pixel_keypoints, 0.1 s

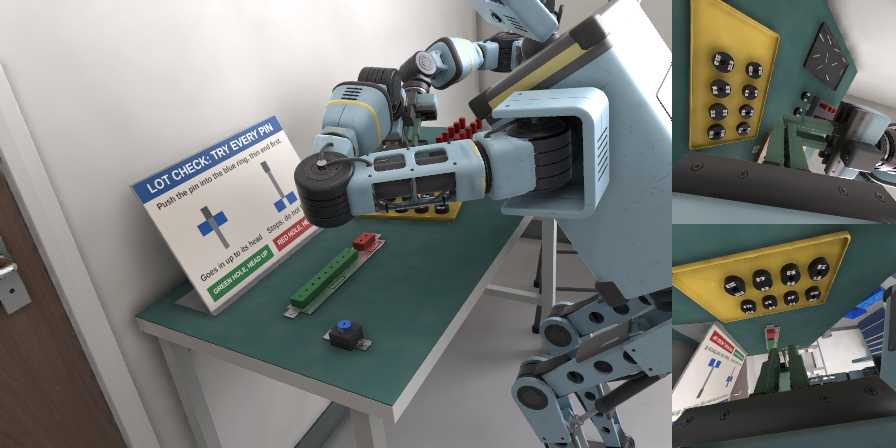R 171 -188 1300, -14 93 -35, 94 1 -35, 13. L 153 -192 1273, 33 39 86, 14 -92 36, 3. Base. Camera 575, -16 -89 -44

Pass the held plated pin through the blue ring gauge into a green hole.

R576308504565373505579372506 L551326487564366487563375489 B500500500
